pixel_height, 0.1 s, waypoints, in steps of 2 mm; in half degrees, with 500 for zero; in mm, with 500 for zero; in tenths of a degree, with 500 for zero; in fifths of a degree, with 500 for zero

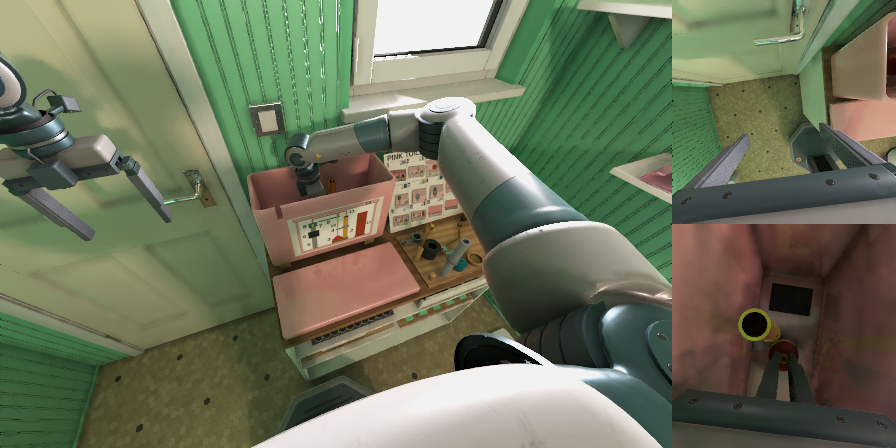R -43 564 547, 18 98 7, 33 0 -94, 15. L -416 335 299, 0 100 0, 94 0 34, 128. Base. Head -20 48. Camera 1469, 0 75 67, 100 0 0

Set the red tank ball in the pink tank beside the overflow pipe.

R322214451500500500485 L127222567500500500500 B500500500
